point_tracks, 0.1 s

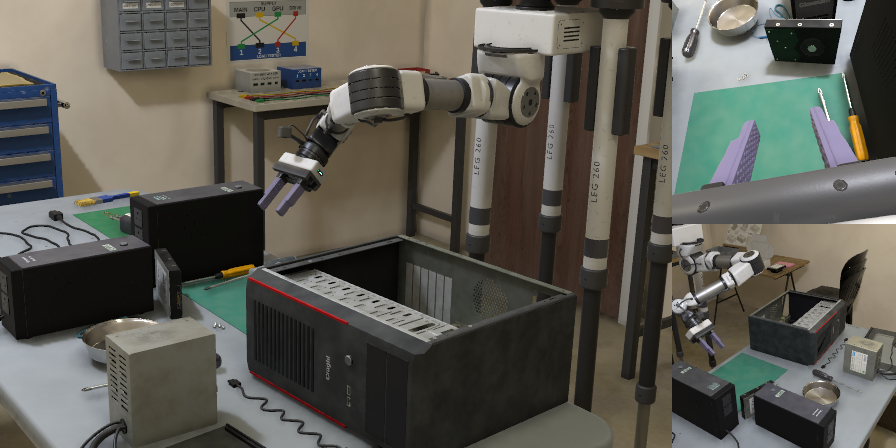R -131 -37 2070, -58 77 -29, -66 -23 72, 50. Base. Camera 731, 1 -96 -28
0: (305.7, 162.0, 2.105)
1: (282.6, 208.8, 2.045)
2: (261.9, 201.6, 2.096)
base: (0.000, 0.000, 0.000)

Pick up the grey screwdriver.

0: (312.2, 176.9, 2.161)
1: (288.7, 221.0, 2.097)
2: (268.1, 213.7, 2.147)
